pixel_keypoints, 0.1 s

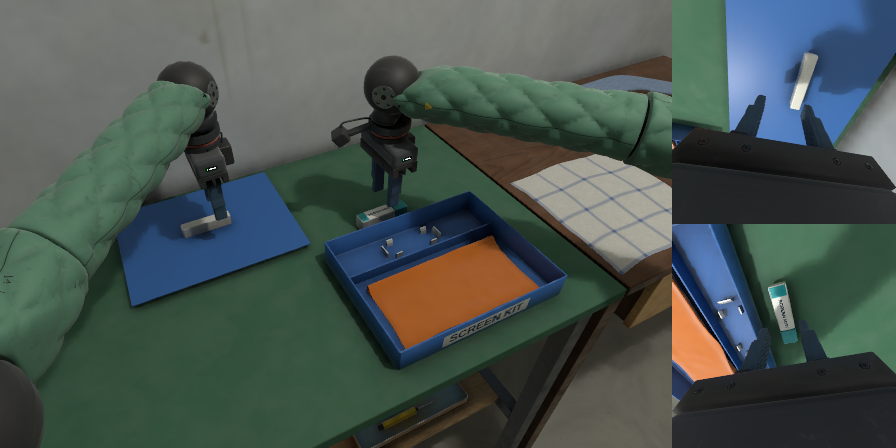R 90 -59 866, 2 74 67, -46 -59 67, 40. L -212 -37 831, 3 75 66, -44 -58 69, 50. Camera 608, -2 -74 -67

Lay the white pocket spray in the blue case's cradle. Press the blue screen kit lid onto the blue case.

R552367501557465501539438501 L355384518365452517375485519
